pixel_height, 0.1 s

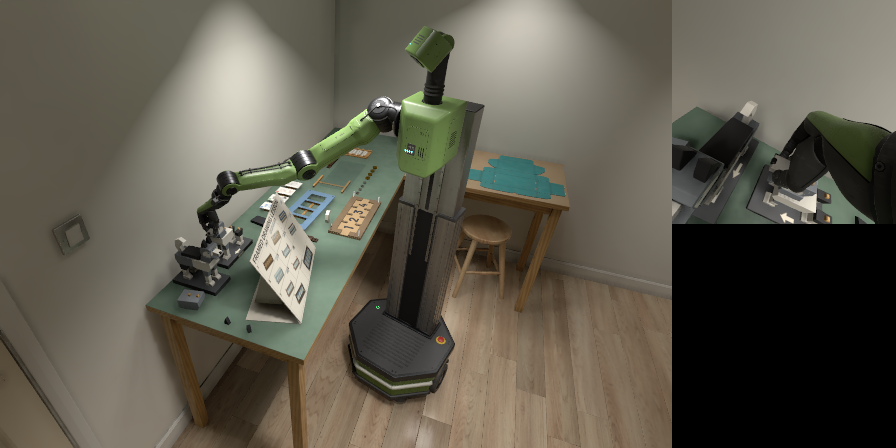R -450 892 1241, 5 99 -13, -92 10 39, 9, tips 15 30 124, 15 63 126, 7 45 63, -10 43 56. Base. Camera 1072, 1 57 82, 100 -2 0

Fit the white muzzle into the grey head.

R210230178500500500491t500508498i501491498m500500500r500500500 B500500500
